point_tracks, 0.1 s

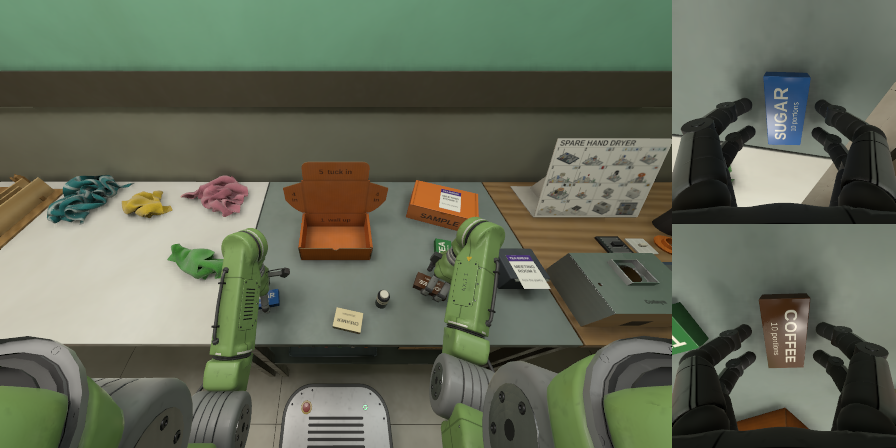R 304 183 718, -9 61 79, -47 67 -57, 71, tips 18 -44 146, 18 44 146, -18 44 146, -18 -44 146. L -226 219 691, -10 66 74, 19 75 -63, 70, tips 19 42 147, 18 -44 147, -18 -43 147, -18 43 147. Base. Head 0 50. Camera 700, 0 -65 -76
0: (450.5, 263.3, 0.624)
1: (435.0, 269.8, 0.744)
2: (428.4, 293.6, 0.692)
3: (0.018, -0.044, 0.146)
4: (0.018, 0.044, 0.146)
5: (-0.018, 0.044, 0.146)
6: (-0.018, -0.044, 0.146)
10: (253.8, 276.3, 0.601)
11: (260.0, 310.4, 0.662)
12: (260.4, 282.0, 0.719)
13: (0.019, 0.042, 0.147)
14: (0.018, -0.044, 0.147)
15: (-0.018, -0.043, 0.147)
16: (-0.018, 0.043, 0.147)
base: (0.000, 0.000, 0.000)
head: (0.000, 0.868)

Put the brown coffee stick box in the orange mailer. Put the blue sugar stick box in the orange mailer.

0: (448.9, 265.9, 0.633)
1: (433.4, 273.3, 0.750)
2: (427.7, 293.6, 0.706)
3: (0.018, -0.040, 0.146)
4: (0.018, 0.032, 0.146)
5: (-0.018, 0.032, 0.146)
6: (-0.018, -0.032, 0.146)
10: (255.1, 278.6, 0.611)
11: (261.1, 309.9, 0.676)
12: (261.3, 285.7, 0.725)
13: (0.019, 0.039, 0.147)
14: (0.018, -0.032, 0.147)
15: (-0.018, -0.031, 0.147)
16: (-0.018, 0.031, 0.147)
head: (0.001, 0.867)
